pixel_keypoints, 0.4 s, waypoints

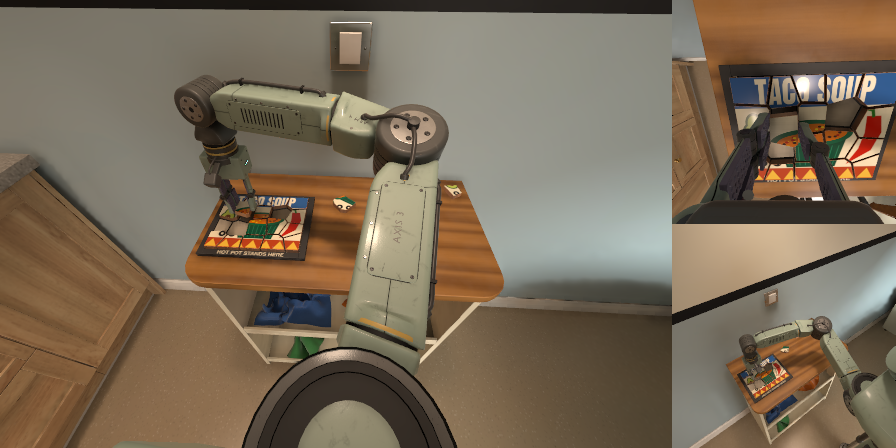R -233 -53 627, 0 67 74, 100 7 -6, 36. Base. Camera 1341, 0 -66 -75

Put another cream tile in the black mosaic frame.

R392408506398468504416470505
